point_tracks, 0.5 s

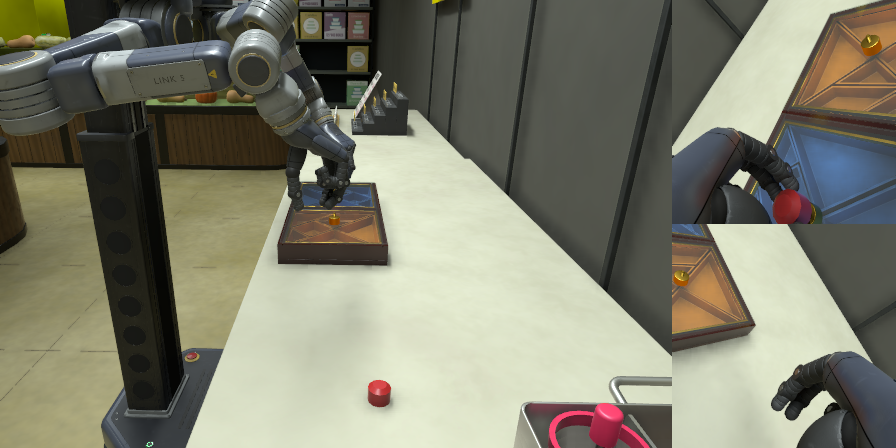R -36 -37 776, -8 94 32, 83 -11 54, 36, tips 15 21 124, 24 72 125, 6 72 125, -10 40 66, -22 39 60. L -1 -128 1292, -2 93 36, -77 -24 59, 23, tips 15 -28 124, 24 -65 125, 6 -66 125, -10 -43 56, -22 -42 51. Base. Camera 445, 1 -93 -36
0: (317.6, 124.7, 0.738)
1: (297.2, 201.6, 0.761)
2: (327.1, 198.6, 0.791)
3: (0.015, 0.021, 0.124)
4: (0.024, 0.072, 0.125)
5: (0.006, 0.072, 0.125)
6: (-0.010, 0.040, 0.066)
7: (-0.022, 0.039, 0.060)
10: (335.5, 130.3, 1.248)
11: (328.7, 173.6, 1.305)
12: (341.0, 176.6, 1.279)
13: (0.015, -0.028, 0.124)
14: (0.024, -0.065, 0.125)
15: (0.006, -0.066, 0.125)
16: (-0.010, -0.043, 0.056)
17: (-0.022, -0.042, 0.051)
base: (0.000, 0.000, 0.000)

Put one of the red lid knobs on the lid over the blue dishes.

0: (317.6, 124.8, 0.738)
1: (297.2, 201.6, 0.761)
2: (327.0, 198.6, 0.791)
6: (-0.010, 0.040, 0.065)
10: (335.5, 134.0, 1.252)
11: (330.7, 177.6, 1.304)
12: (338.8, 179.7, 1.287)
13: (0.016, -0.044, 0.119)
14: (0.023, -0.057, 0.123)
15: (0.006, -0.058, 0.122)
16: (-0.011, -0.043, 0.056)
